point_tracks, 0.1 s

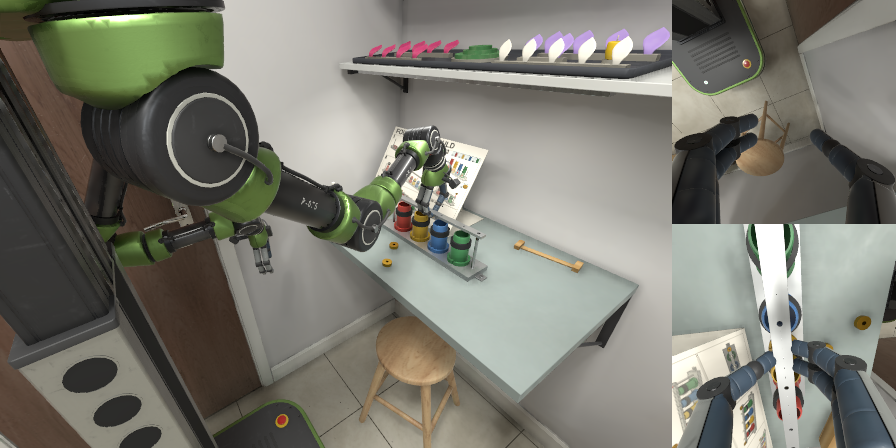R 288 -42 974, 4 86 51, -84 31 -44, 14, tips 0 -16 145, 12 14 146, -12 14 147. L -219 121 1039, 14 80 58, -10 -57 82, 56, tips 0 37 145, 12 -36 147, -12 -37 147. Base. Camera 1484, -8 -85 -52
0: (435.2, 171.7, 0.913)
1: (434.5, 207.5, 0.982)
2: (426.6, 210.7, 0.967)
3: (0.000, -0.016, 0.145)
4: (0.012, 0.014, 0.146)
5: (-0.012, 0.014, 0.147)
10: (256.4, 231.3, 0.969)
11: (267.8, 253.1, 1.070)
12: (266.1, 268.9, 1.007)
13: (0.000, 0.037, 0.145)
14: (0.012, -0.036, 0.147)
15: (-0.012, -0.037, 0.147)
base: (0.000, 0.000, 0.000)

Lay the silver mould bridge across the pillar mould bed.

0: (435.0, 172.1, 0.913)
1: (432.7, 208.5, 0.979)
2: (427.9, 210.4, 0.970)
3: (0.000, 0.006, 0.134)
4: (0.012, -0.007, 0.135)
5: (-0.012, -0.008, 0.136)
10: (256.4, 231.3, 0.969)
11: (267.8, 253.1, 1.070)
12: (266.1, 269.0, 1.007)
15: (-0.012, -0.036, 0.147)
